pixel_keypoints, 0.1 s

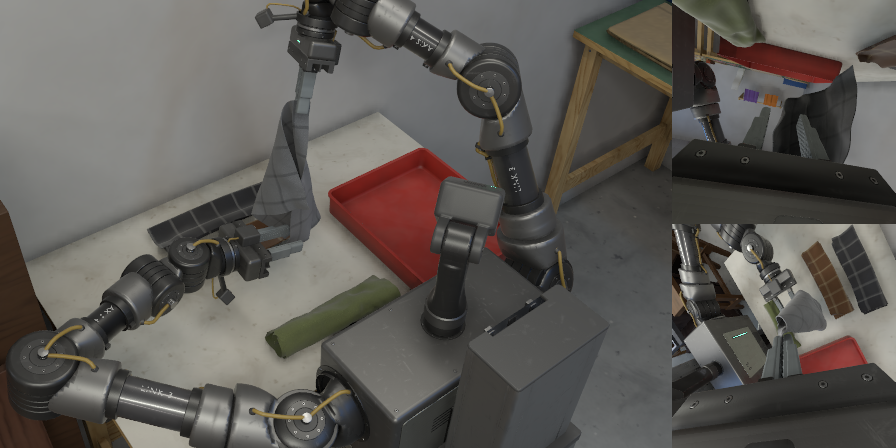R -58 -200 1388, -19 90 40, -32 -44 84, 2. L -86 28 1525, 81 -21 55, -55 -59 59, 38. Base. Camera 1212, 3 -72 -69

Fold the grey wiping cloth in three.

R478217500467324501463320498 L397543501446510499461533503 B500500500
